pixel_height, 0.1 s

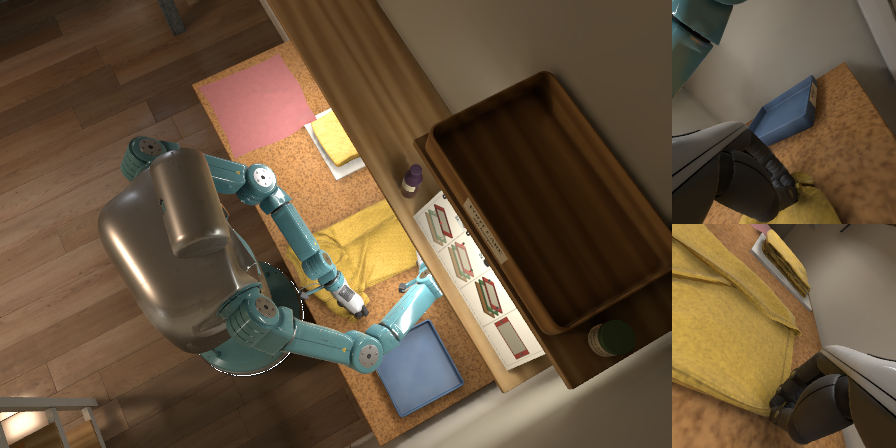R 259 1682 421, 14 99 4, -6 -4 100, 0, tips 16 45 121, 21 56 125, 4 55 123. L 45 1682 256, 15 97 -21, -81 24 54, 0, tips 13 -42 122, 16 -56 125, 4 -54 124. Base. Camera 1698, -1 95 30, 100 1 0

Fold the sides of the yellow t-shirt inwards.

R425258017500500497501t503519491i499484493m500496498 L354313018499500499500t505479490i503518492m501506497
